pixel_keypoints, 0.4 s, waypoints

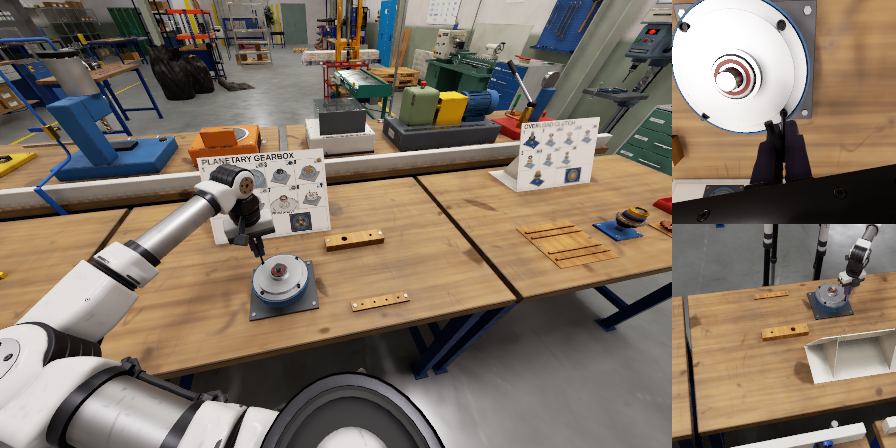R -214 76 622, 0 74 67, -92 27 -29, 5. Base. Camera 607, 0 -73 -68

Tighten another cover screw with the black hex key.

R410487489425534490419538491 B500500500
